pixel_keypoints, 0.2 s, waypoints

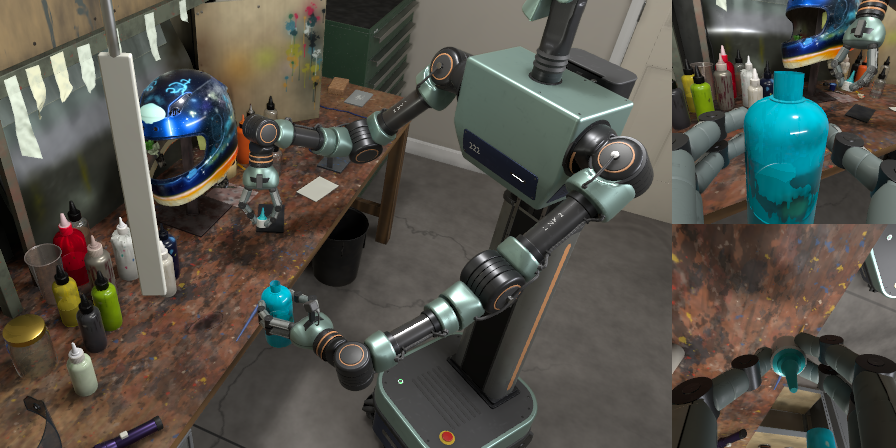R -194 -12 1503, -5 92 39, 100 4 4, 14, tips 0 -15 144, 12 16 146, -12 16 146. L -123 165 1228, -67 -42 62, 75 -37 55, 55, tips 0 37 145, 12 -34 146, -12 -34 146. Camera 1845, 7 -78 -62

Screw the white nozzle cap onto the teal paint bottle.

R419433467416501465424501465t500530483i500475488m500473487 L478660498453607496430625503t500472492i500522494m500522494
